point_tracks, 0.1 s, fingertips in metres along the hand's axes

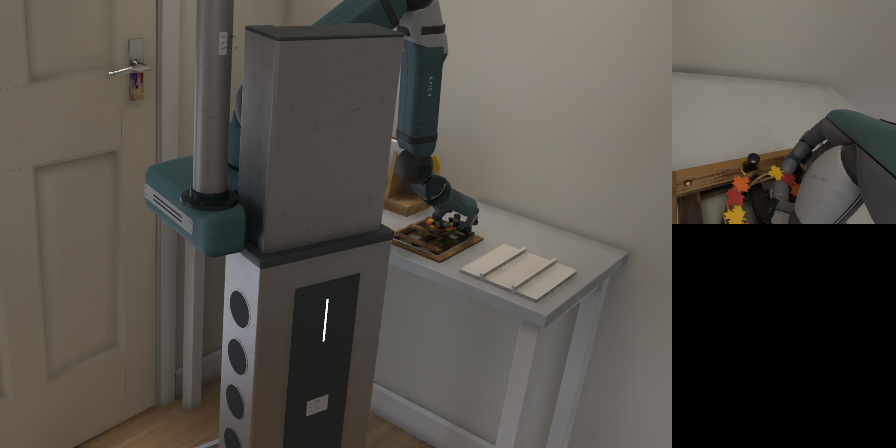R 260 18 1745, -4 70 71, 100 0 6, 1, tips 18 34 107, 19 55 108, 7 45 63. Base. Camera 681, 9 -92 -39
0: (461.5, 191.3, 1.660)
1: (448.3, 231.1, 1.744)
2: (457.6, 231.1, 1.746)
3 thumb: (0.018, 0.034, 0.107)
4 index: (0.019, 0.055, 0.108)
5 middle: (0.007, 0.045, 0.063)
base: (0.000, 0.000, 0.000)

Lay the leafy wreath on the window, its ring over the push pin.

0: (461.5, 191.3, 1.660)
1: (447.5, 231.0, 1.744)
2: (458.4, 231.0, 1.746)
3 thumb: (0.018, 0.031, 0.107)
4 index: (0.018, 0.059, 0.108)
